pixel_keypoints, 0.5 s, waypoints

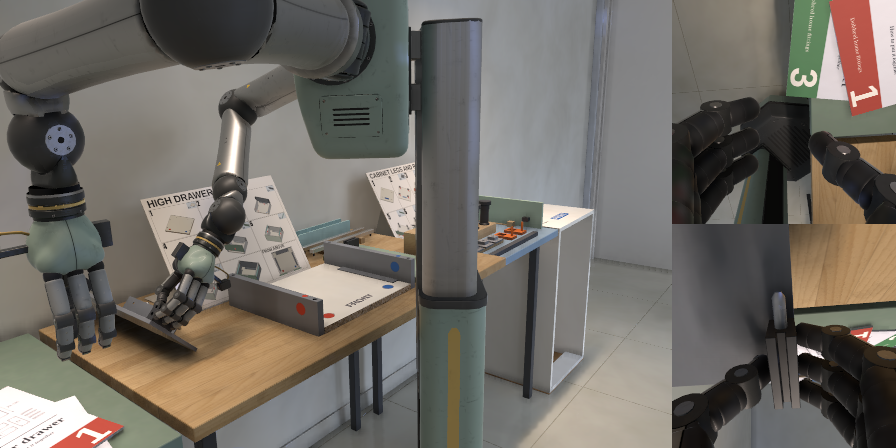R -332 175 1095, -45 82 -35, 75 13 -65, 12, tips 0 -15 144, 23 15 146, 0 15 146, -23 15 146. L -311 132 684, 4 97 24, -64 -17 75, 34, tips 0 27 145, 23 -25 147, 0 -25 147, -23 -25 146. Base. Camera 521, -4 -97 -24

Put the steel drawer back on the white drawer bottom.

R372554517331622504336626511t500526486i500486495m500486495r500486495 L228518500236652497249671502t500501500i500500500m500499500r500500500 B500500500
